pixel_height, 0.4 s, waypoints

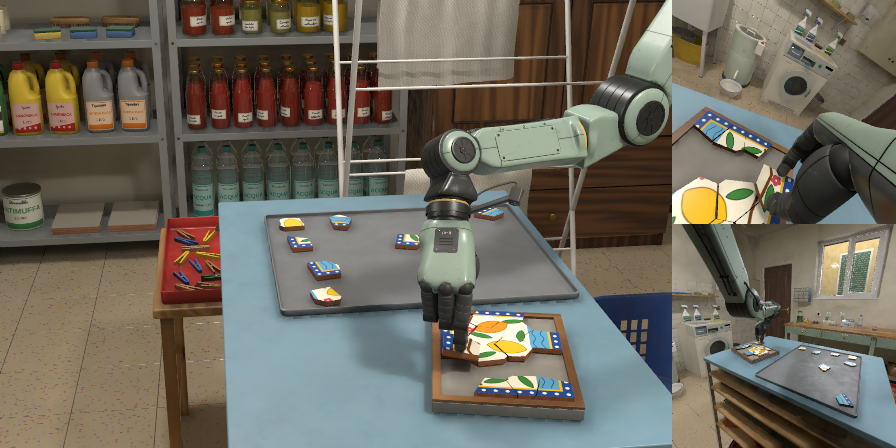R 183 684 1203, 8 100 -2, -21 0 -98, 14, tips 19 33 149, 22 77 151, 8 54 76, -14 51 67. Base. Camera 758, 0 39 92, 100 -1 0

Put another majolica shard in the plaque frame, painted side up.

R460342067499488499486t502520495i502481494m500499501r500499501 B500500500
